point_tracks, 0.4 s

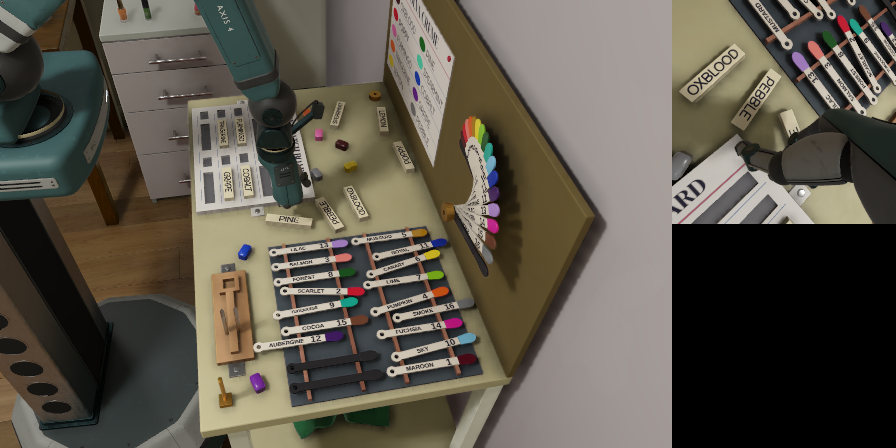R -101 -61 1116, -21 10 97, 24 97 -5, 0, tips 63 42 114, 21 45 119, 5 40 64. Base. Camera 1633, 2 -67 -75
0: (290.6, 179.9, 1.000)
1: (280.7, 185.9, 1.117)
2: (283.2, 196.1, 1.116)
3: (0.063, 0.042, 0.114)
4: (0.021, 0.045, 0.119)
5: (0.005, 0.040, 0.064)
base: (0.000, 0.000, 0.000)

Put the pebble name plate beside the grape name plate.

0: (327.0, 193.6, 0.981)
1: (312.9, 198.4, 1.098)
2: (315.5, 208.7, 1.097)
4: (0.022, 0.045, 0.119)
